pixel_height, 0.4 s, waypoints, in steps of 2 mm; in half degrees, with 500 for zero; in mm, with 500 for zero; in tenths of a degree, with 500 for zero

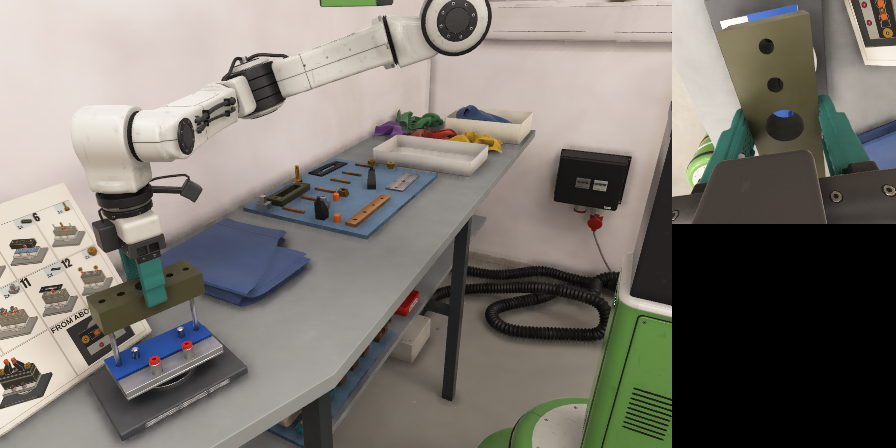R -287 378 610, 0 100 0, -66 0 75, 56. Base. Camera 1397, -1 42 91, 100 3 0

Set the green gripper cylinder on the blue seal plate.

R150308490500500500490 B500500500
